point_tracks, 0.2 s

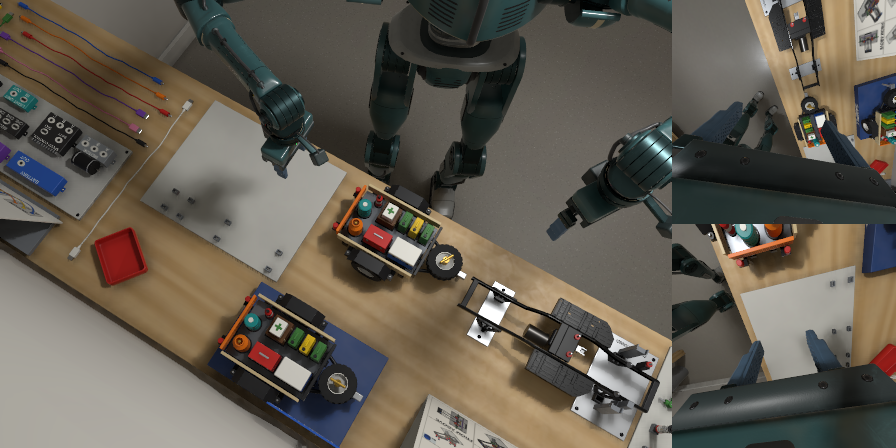R -89 -131 1211, 0 31 95, -51 82 -27, 60. L 397 -13 955, 1 32 95, -89 43 -14, 110. Base. Camera 2172, 0 -32 -95
0: (285.6, 130.4, 1.097)
1: (301.0, 142.3, 1.221)
2: (280.0, 173.7, 1.200)
10: (618.3, 186.2, 0.842)
11: (550.7, 232.9, 0.946)
12: (618.9, 197.5, 0.965)
base: (0.000, 0.000, 0.000)

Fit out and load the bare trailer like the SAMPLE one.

done
